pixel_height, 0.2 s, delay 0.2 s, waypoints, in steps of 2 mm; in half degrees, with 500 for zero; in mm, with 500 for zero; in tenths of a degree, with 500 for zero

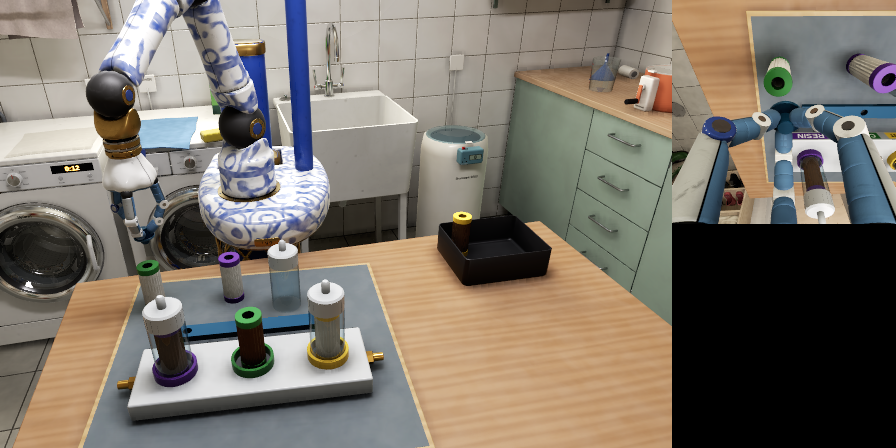R -372 450 835, 0 100 -1, 92 -1 -39, 10, tips 0 -12 145, 13 7 145, -11 6 145. Base. Camera 1507, -1 47 88, 100 2 0

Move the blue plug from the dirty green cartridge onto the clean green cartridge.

R138235519501500502490t500508496i490494495m509495495 B500500500
